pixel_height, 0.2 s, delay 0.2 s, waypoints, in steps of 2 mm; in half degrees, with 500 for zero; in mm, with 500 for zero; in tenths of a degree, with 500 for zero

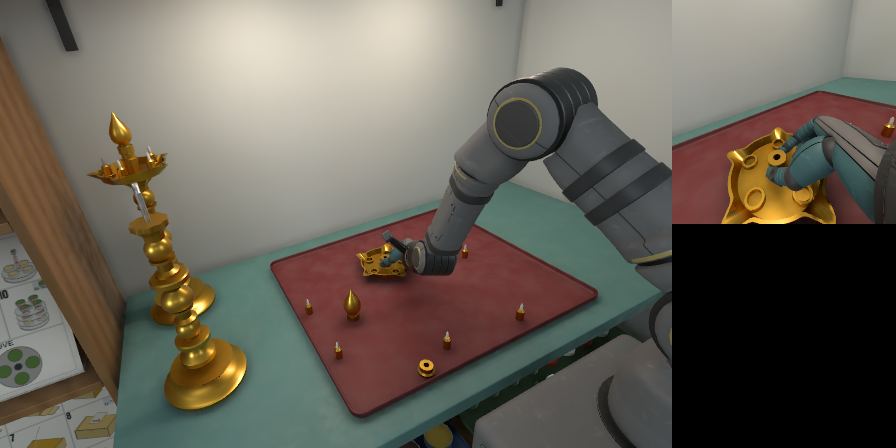R 72 490 726, -64 64 42, 55 0 84, 9, tips 12 23 104, 13 52 105, 5 37 59. Base. Camera 1378, -5 47 88, 100 10 0

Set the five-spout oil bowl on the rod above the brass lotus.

R385255448499499501491t503522493i504480492m500500496 B501500500
